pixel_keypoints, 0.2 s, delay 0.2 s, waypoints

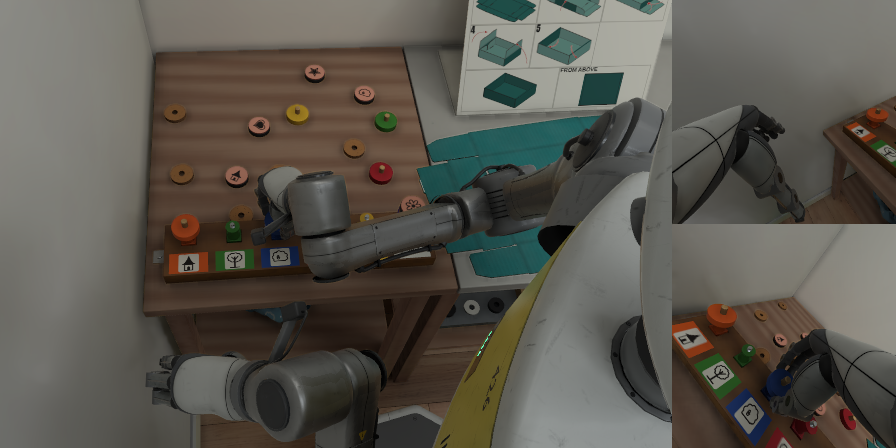R -98 -6 1012, -7 51 86, -42 -80 43, 37, tips 14 24 134, 26 77 135, 6 78 135, -11 46 60. L -164 191 796, -10 18 98, 99 1 10, 104, tips 9 10 133, 25 -112 135, 6 -113 135, -11 -113 131. Base. Camera 1718, 7 -51 -86

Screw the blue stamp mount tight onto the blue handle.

R441432500456507505426479495t500497500i500501500m500502500r500499501 L366722500423713500329714500 B500500500
